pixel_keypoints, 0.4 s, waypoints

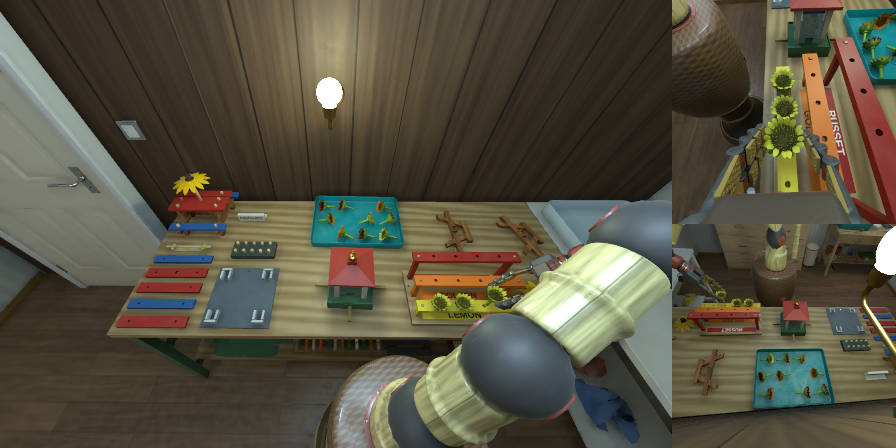R 516 220 795, -56 55 62, 1 -74 67, 57. Base. Camera 927, 0 -67 -74

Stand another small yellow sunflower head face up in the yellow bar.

R701581506665619510657589502 B500500500
